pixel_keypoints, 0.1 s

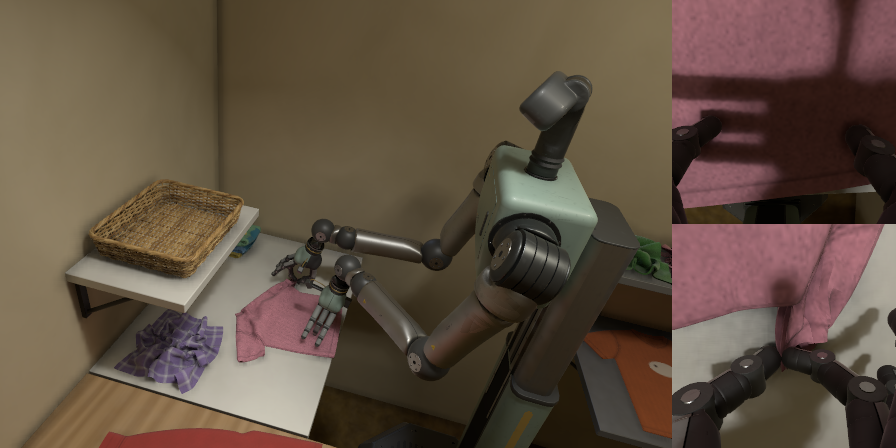R -135 191 1557, -41 73 55, -88 -47 -4, 0, tips 0 -11 143, 23 78 145, 0 6 143, -23 78 145. L -43 303 1418, -33 76 56, 34 -46 82, 90, tips 0 55 145, 23 -103 129, 0 -53 147, -23 -103 129. Base. Camera 1833, 13 -84 -53

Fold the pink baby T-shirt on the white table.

R473545500t500523488i500500500m500469480r500500500 L499607495494628498479664493t500500500i500500500m500500500r500500500 B500500500
